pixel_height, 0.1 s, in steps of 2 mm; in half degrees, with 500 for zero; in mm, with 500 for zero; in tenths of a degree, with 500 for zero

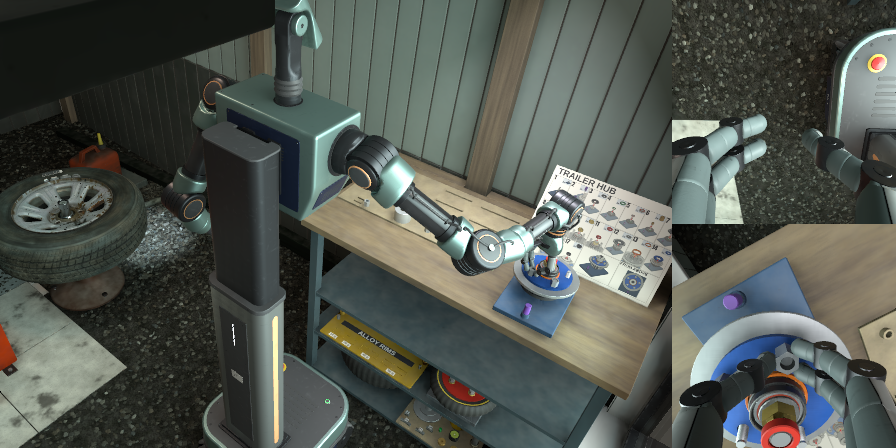R 628 1043 1163, -5 100 8, -49 -9 87, 12, tips 0 -14 146, 12 14 147, -12 16 147. L -307 1434 1441, -11 99 6, 73 12 -67, 30, tips 0 24 145, 12 -23 147, -12 -23 147. Base. Camera 2028, 4 62 79, 100 -6 0

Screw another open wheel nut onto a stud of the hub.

R533268492500506500488t500505497i500497498m500494498 L228283297500500500501t500500500i500500500m500500500 B500500500
